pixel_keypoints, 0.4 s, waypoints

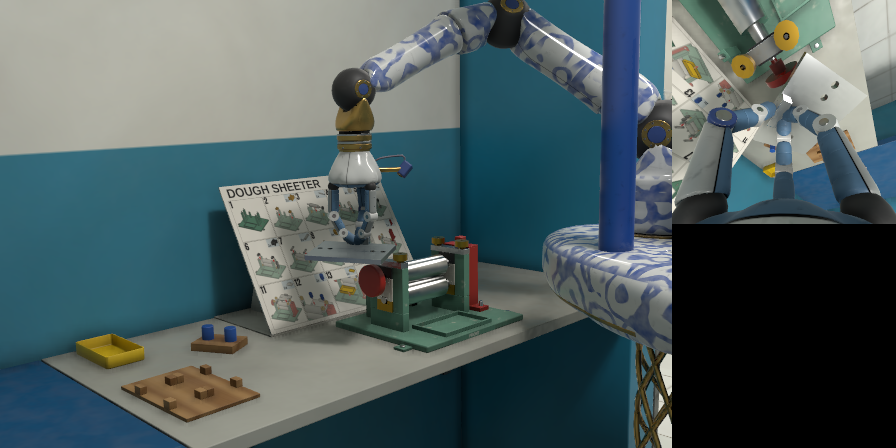R 35 22 1320, 2 99 13, -33 13 -94, 4, tips 0 -19 145, 4 3 145, -5 3 145. Base. Camera 407, -3 -99 -15

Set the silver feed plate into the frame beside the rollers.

R548392558544487566556491545t500529482i466480463m535480464 B500499500
